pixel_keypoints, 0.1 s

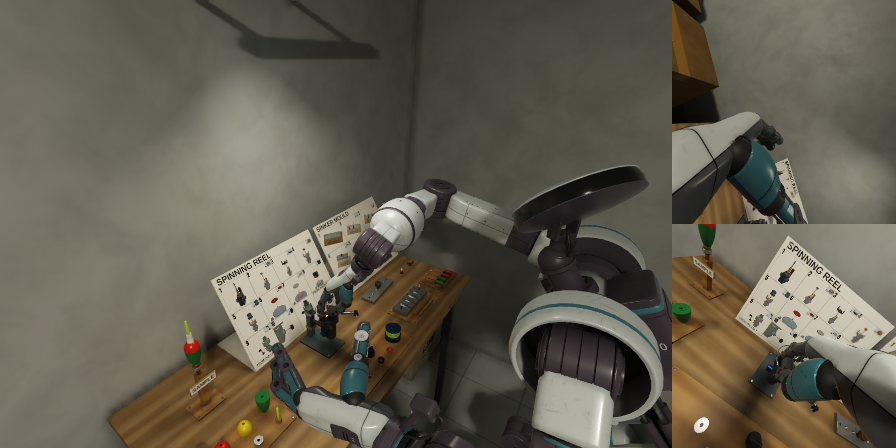R 33 269 1034, 20 92 35, -81 -5 58, 0, tips 45 96 117, 45 141 148, 7 50 80. L -23 194 565, -14 -51 85, 96 -28 -1, 119, tips 21 14 152, 30 -130 154, 6 -130 154. Base. Camera 817, -3 -91 -41

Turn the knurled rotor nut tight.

R503579508514632508508630508t500500500i496501500m500500500 L495784500t500500500i500500500m500500500 B500500500
